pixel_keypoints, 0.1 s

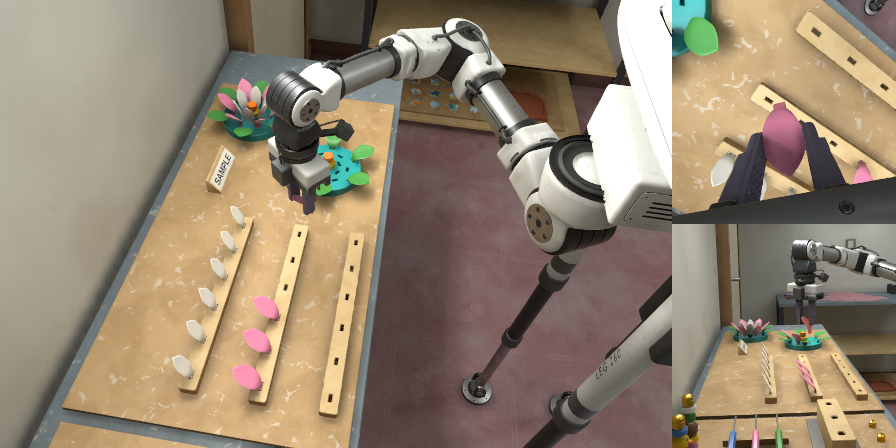R -62 -43 940, -1 62 78, 63 61 -48, 33. Base. Camera 1652, 4 -64 -77

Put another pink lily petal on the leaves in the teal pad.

R477363534467430524490442539 B500500500
